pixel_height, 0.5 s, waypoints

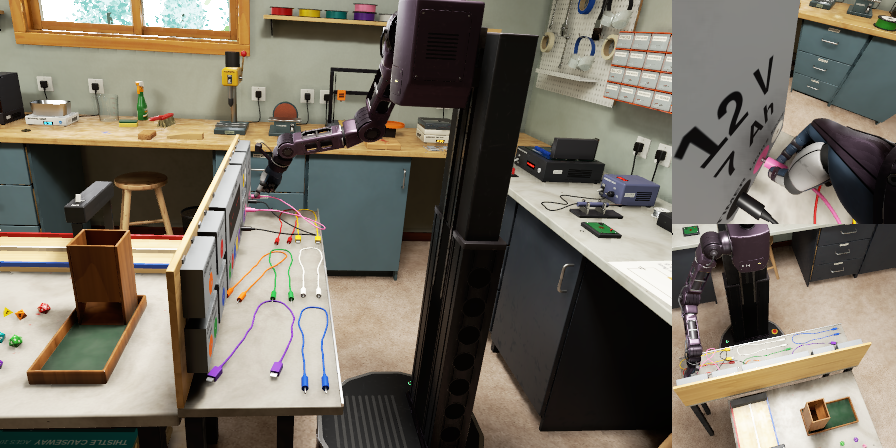R -228 531 1526, -42 83 -37, -12 35 93, 0, tips 16 30 104, 13 49 106, 6 38 53, -9 36 47, -19 35 43. Base. Camera 611, 2 38 93, 100 -6 0

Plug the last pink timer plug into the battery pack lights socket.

R254194081500500500499t502517493i503482493m500500500r500500500l501500500 B500500500
